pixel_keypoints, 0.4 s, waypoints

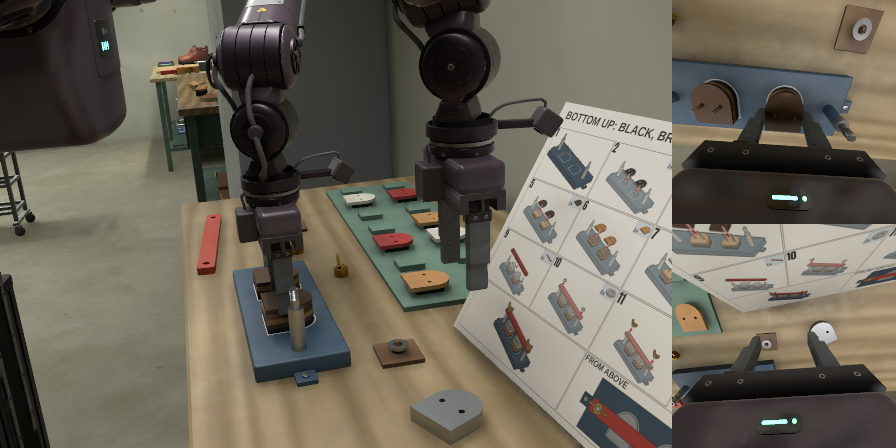R 134 42 715, 7 95 31, 18 30 -94, 67. L -66 86 834, 7 95 31, 23 29 -93, 53. Base. Camera 398, -7 -95 -31

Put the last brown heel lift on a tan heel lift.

R624392500 L437472504453631497442592509 B500500500
